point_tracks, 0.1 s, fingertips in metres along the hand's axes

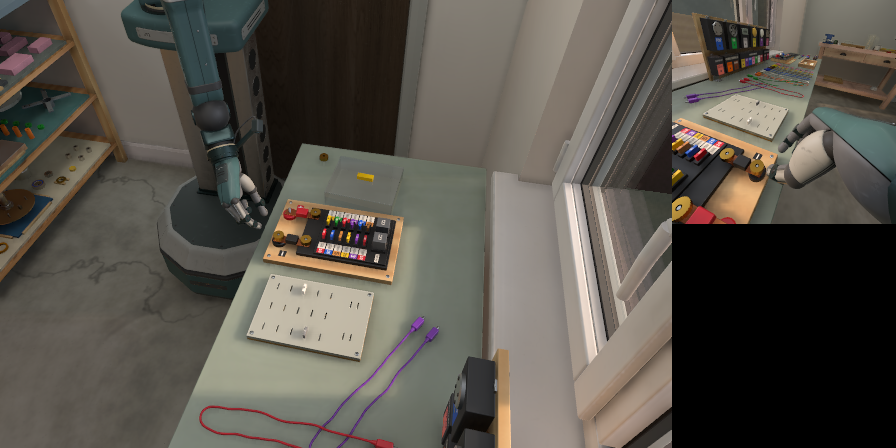R -163 -14 1034, 53 66 53, -23 71 -66, 12, tips 15 27 124, 15 66 125, 6 43 74. Base. Camera 1533, -1 -68 -73
0: (221.1, 176.3, 0.971)
1: (260.8, 211.2, 1.045)
2: (255.7, 221.9, 1.024)
3 thumb: (0.015, 0.027, 0.124)
4 index: (0.015, 0.066, 0.125)
5 middle: (0.006, 0.043, 0.074)
base: (0.000, 0.000, 0.000)

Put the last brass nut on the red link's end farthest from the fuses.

0: (221.8, 175.3, 0.974)
1: (261.8, 209.0, 1.050)
2: (255.7, 221.8, 1.024)
3 thumb: (0.015, 0.022, 0.124)
4 index: (0.015, 0.071, 0.125)
